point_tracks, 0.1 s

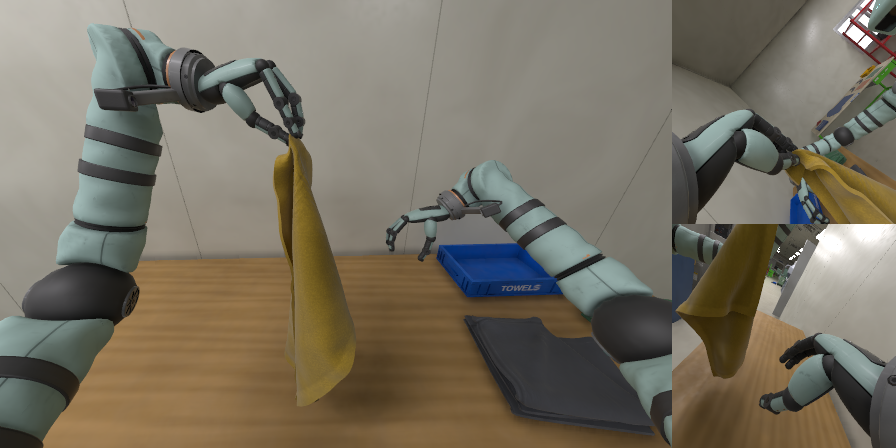R 151 58 477, -28 95 16, -93 -31 19, 50, tips 12 8 105, 17 70 105, 4 71 105. L -54 -114 274, 66 70 27, -75 57 34, 0, tips 13 -30 105, 19 -42 105, 4 -41 106. Base. Head 0 18. Camera 607, 0 -91 -42
0: (425.5, 195.7, 0.459)
1: (422.3, 255.5, 0.471)
2: (389.9, 244.6, 0.484)
3: (0.012, 0.008, 0.105)
4: (0.017, 0.070, 0.105)
5: (0.004, 0.071, 0.105)
10: (212.2, 39.5, 0.242)
11: (285.4, 135.8, 0.278)
12: (296.6, 124.3, 0.271)
13: (0.013, -0.030, 0.105)
14: (0.019, -0.042, 0.105)
15: (0.004, -0.041, 0.106)
base: (0.000, 0.000, 0.000)
head: (0.002, 0.315)

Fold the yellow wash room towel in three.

0: (423.2, 194.8, 0.464)
1: (424.2, 255.2, 0.463)
2: (390.8, 245.6, 0.479)
3: (0.013, 0.008, 0.105)
4: (0.017, 0.071, 0.105)
5: (0.004, 0.070, 0.105)
10: (217.3, 38.1, 0.240)
11: (289.8, 135.6, 0.273)
12: (301.1, 123.8, 0.265)
13: (0.017, -0.061, 0.090)
14: (0.014, -0.020, 0.093)
15: (0.004, -0.030, 0.099)
